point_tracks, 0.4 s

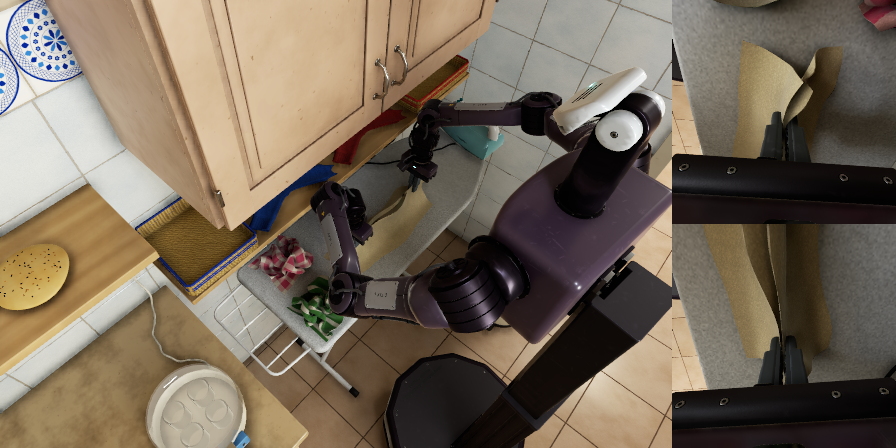R 251 -120 1538, -6 64 77, -73 -55 41, 3. L 56 54 1416, 8 51 86, -73 -55 40, 3. Base. Camera 2140, -2 -58 -81
0: (419.0, 158.8, 1.446)
1: (414.7, 188.0, 1.533)
2: (409.1, 184.4, 1.543)
10: (351.6, 220.4, 1.313)
11: (350.7, 238.7, 1.421)
12: (356.5, 243.1, 1.411)
base: (0.000, 0.000, 0.000)

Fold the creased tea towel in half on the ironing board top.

0: (426.9, 151.9, 1.409)
1: (421.1, 182.8, 1.494)
2: (415.7, 179.4, 1.502)
10: (355.3, 217.0, 1.272)
11: (355.2, 235.3, 1.381)
12: (361.6, 240.1, 1.371)
